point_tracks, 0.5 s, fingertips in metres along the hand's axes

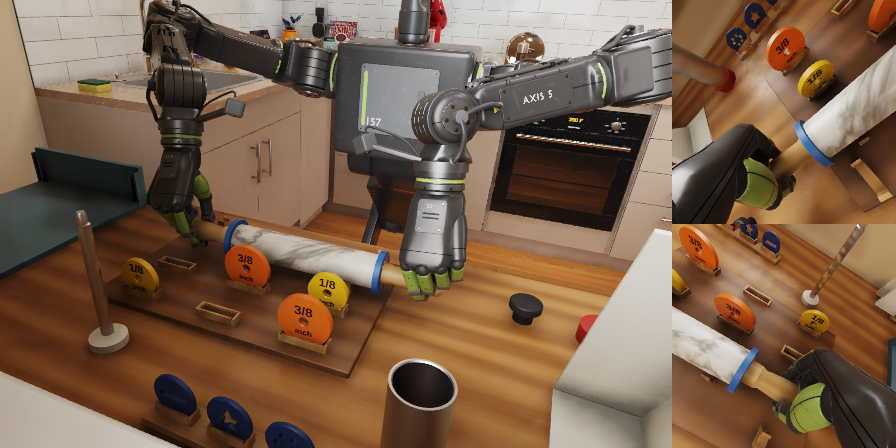R -207 13 726, 24 74 63, -35 67 -65, 1, tips 15 39 123, 19 65 124, 7 46 62, -10 42 56, -22 41 51. L 122 84 618, 22 70 68, 35 -70 62, 0, tips 16 -40 123, 16 -60 124, 6 -45 63, -10 -41 57, -22 -41 52. Camera 378, 4 -90 -44
0: (169.4, 169.9, 0.651)
1: (208.5, 226.6, 0.733)
2: (201.3, 235.7, 0.719)
3 thumb: (0.015, 0.039, 0.123)
4 index: (0.019, 0.065, 0.124)
5 middle: (0.007, 0.046, 0.062)
6 ring: (-0.010, 0.042, 0.056)
7 little: (-0.022, 0.041, 0.051)
10: (416.5, 222.4, 0.536)
11: (426.6, 278.9, 0.624)
12: (423.3, 290.5, 0.612)
13 thumb: (0.016, -0.040, 0.123)
14 index: (0.016, -0.060, 0.124)
15 middle: (0.006, -0.045, 0.063)
16 ring: (-0.010, -0.041, 0.057)
17 little: (-0.022, -0.041, 0.052)

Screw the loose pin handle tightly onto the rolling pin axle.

0: (156.9, 183.1, 0.633)
1: (207.8, 223.7, 0.730)
2: (202.2, 234.3, 0.721)
3 thumb: (0.020, 0.068, 0.108)
4 index: (0.020, 0.039, 0.113)
5 middle: (0.007, 0.045, 0.063)
7 little: (-0.021, 0.041, 0.052)
10: (424.3, 202.5, 0.565)
11: (426.4, 280.9, 0.623)
12: (423.6, 288.8, 0.606)
13 thumb: (0.020, -0.069, 0.108)
14 index: (0.022, -0.032, 0.110)
15 middle: (0.006, -0.045, 0.064)
16 ring: (-0.010, -0.043, 0.056)
17 little: (-0.022, -0.042, 0.051)
